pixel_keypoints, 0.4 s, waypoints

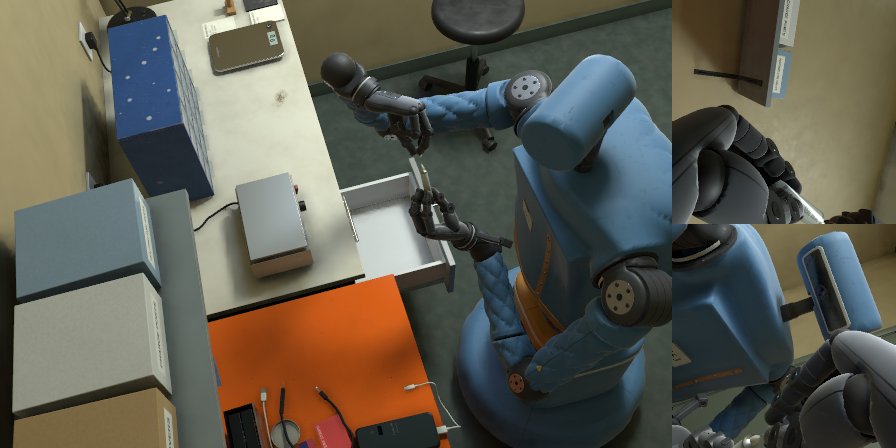R 165 -156 1408, 33 91 26, 85 -17 -50, 0, tips 17 36 124, 24 51 125, 6 53 124, -13 42 59. L 194 -60 1443, -33 -86 -38, 82 -46 34, 0, tips 17 -39 123, 24 -55 124, 6 -56 124, -13 -51 121. Camera 1946, -10 -54 -84

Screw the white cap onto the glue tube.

R566307503577393503586389504t501505499i500498499m500499500r500500500 L608529500595453499589458501t503477491i499514494m500509495r500500500
